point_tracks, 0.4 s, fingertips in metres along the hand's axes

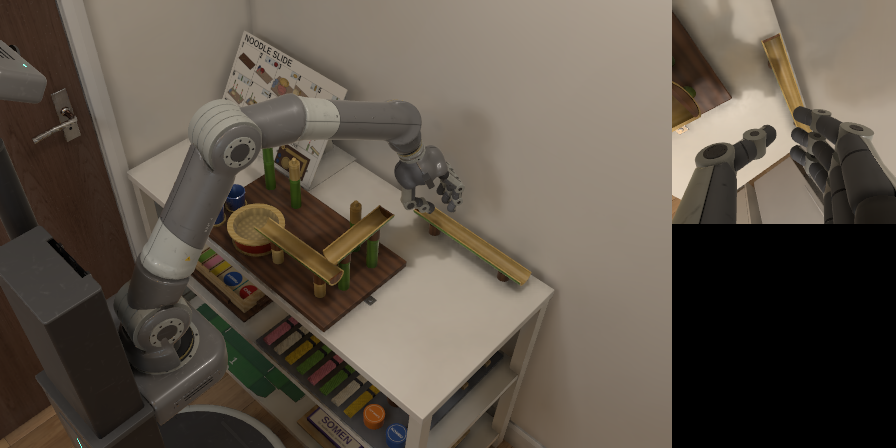R 232 -53 1666, 40 55 73, 87 -49 -10, 19, tips 0 -23 175, 30 20 178, 0 20 178, -30 21 178. Base. Camera 1371, 0 -70 -71
0: (419.8, 168.1, 1.578)
1: (428.4, 204.1, 1.668)
2: (443.4, 195.7, 1.664)
3 thumb: (0.000, -0.023, 0.175)
4 index: (0.030, 0.020, 0.178)
5 middle: (0.000, 0.020, 0.178)
6 ring: (-0.030, 0.021, 0.178)
base: (0.000, 0.000, 0.000)

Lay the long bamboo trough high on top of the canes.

0: (447.3, 172.6, 1.584)
1: (452.2, 205.6, 1.680)
2: (464.6, 194.5, 1.683)
3 thumb: (0.000, -0.022, 0.175)
4 index: (0.030, 0.021, 0.178)
6 ring: (-0.030, 0.020, 0.178)
base: (0.000, 0.000, -0.001)
